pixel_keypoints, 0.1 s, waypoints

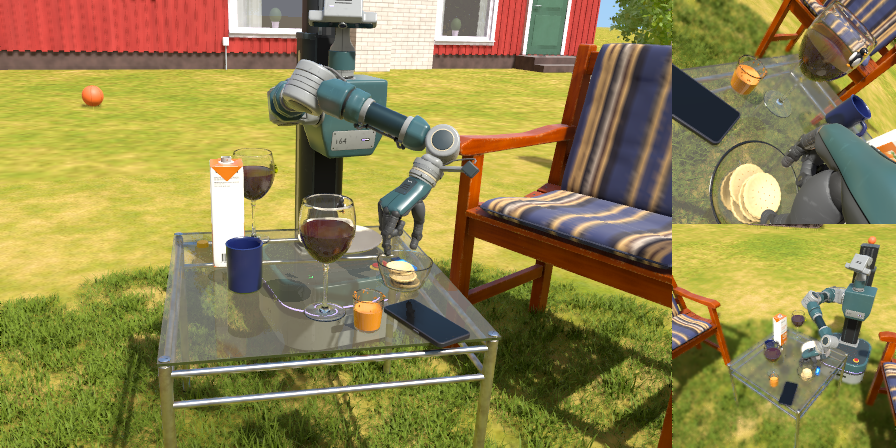R 132 45 1228, -3 94 33, -83 16 -53, 32, tips 15 15 124, 15 81 126, 6 44 74, -10 40 65, -21 39 59. Camera 973, 3 -94 -33

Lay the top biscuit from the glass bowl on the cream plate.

R567462505575542506552550503t500497500i500502500m500500500r500500501l500500501
